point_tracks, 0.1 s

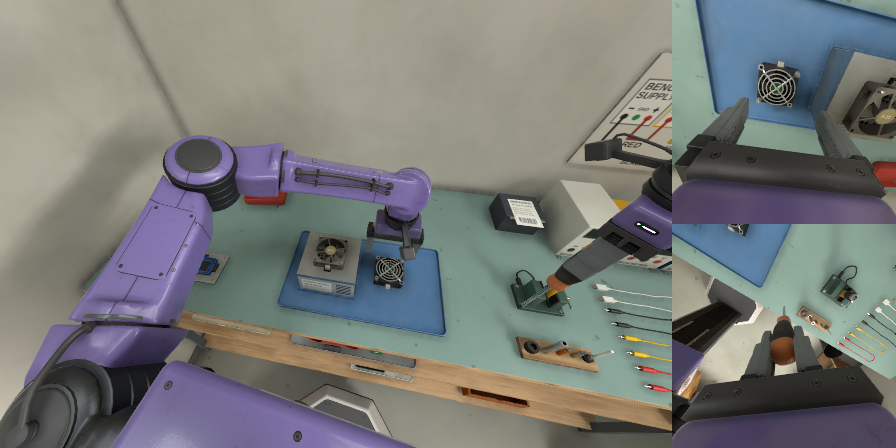R 361 55 347, 0 65 76, 85 -40 34, 29. L 136 63 608, 2 60 80, -98 -13 12, 94. Base. Head 16 50. Camera 642, 0 -64 -77
0: (676.2, 201.4, 0.256)
1: (577.3, 268.7, 0.339)
2: (594.1, 253.6, 0.356)
10: (397.9, 219.0, 0.512)
11: (366.3, 244.9, 0.615)
12: (412.0, 251.5, 0.601)
base: (0.000, 0.000, 0.000)
head: (0.281, 0.872)

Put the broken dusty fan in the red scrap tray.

0: (675.8, 201.0, 0.255)
1: (578.8, 266.9, 0.340)
2: (592.2, 254.8, 0.353)
10: (368.1, 221.6, 0.481)
11: (341.5, 240.0, 0.596)
12: (388.1, 246.8, 0.582)
